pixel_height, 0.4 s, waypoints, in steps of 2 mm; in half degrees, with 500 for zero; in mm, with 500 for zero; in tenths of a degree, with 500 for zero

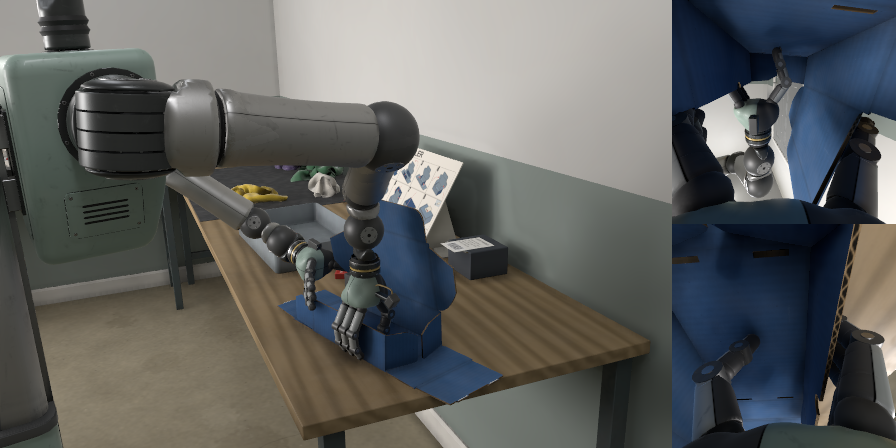R 34 585 1127, -1 100 -1, -79 -1 -62, 58, tips 0 -38 145, 23 37 147, 0 37 146, -23 37 147. L 0 510 1246, 65 21 -73, 75 -2 66, 126, tips 0 91 137, 23 -94 134, 0 -93 134, -23 -97 133. Base. Camera 1425, -1 29 96, 100 5 0

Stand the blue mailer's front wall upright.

R367347413497499505507t500489501i500495499m500497500r500497500 L345285456499505501500t500490507i502501501m500501500r500500501 B500500500
